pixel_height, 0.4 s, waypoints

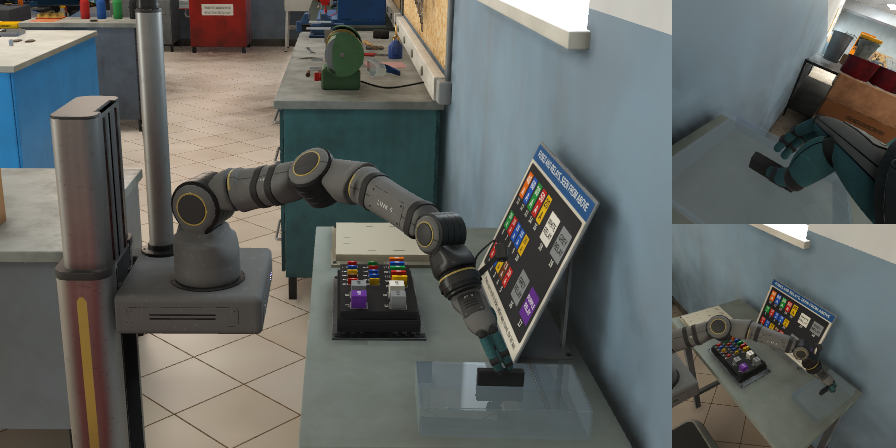R 252 617 1221, 42 91 -2, -4 0 -100, 20, tips 12 23 104, 20 56 105, 5 56 105. Base. Camera 681, 0 31 95, 100 -1 0

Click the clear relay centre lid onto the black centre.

R499374039500500500499t500500500i500499500 B500500500
